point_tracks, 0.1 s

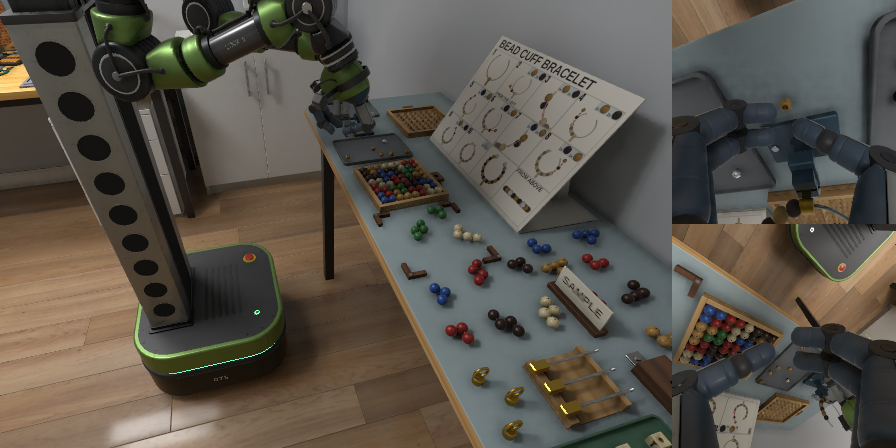R 8 -181 769, -7 59 81, -86 -45 25, 13, tips 0 -16 129, 12 14 130, -12 14 130. L 26 -285 1111, 10 80 59, 12 -60 79, 12, tips 0 15 130, 12 -14 131, -12 -14 131. Base. Camera 1308, 0 -77 -63
0: (344.5, 77.9, 0.672)
1: (346.1, 134.9, 0.764)
2: (331.9, 128.5, 0.773)
3: (0.000, -0.016, 0.129)
4: (0.012, 0.014, 0.130)
5: (-0.012, 0.014, 0.130)
10: (340.4, 80.9, 1.040)
11: (344.8, 121.4, 1.124)
12: (343.6, 125.7, 1.098)
13: (0.000, 0.015, 0.130)
14: (0.012, -0.014, 0.131)
15: (-0.012, -0.014, 0.131)
base: (0.000, 0.000, 0.000)

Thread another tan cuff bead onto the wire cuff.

0: (344.5, 78.0, 0.672)
1: (346.1, 134.9, 0.764)
2: (331.8, 128.5, 0.773)
10: (341.1, 82.6, 1.042)
11: (345.4, 122.7, 1.126)
12: (344.3, 127.2, 1.100)
13: (0.000, 0.016, 0.130)
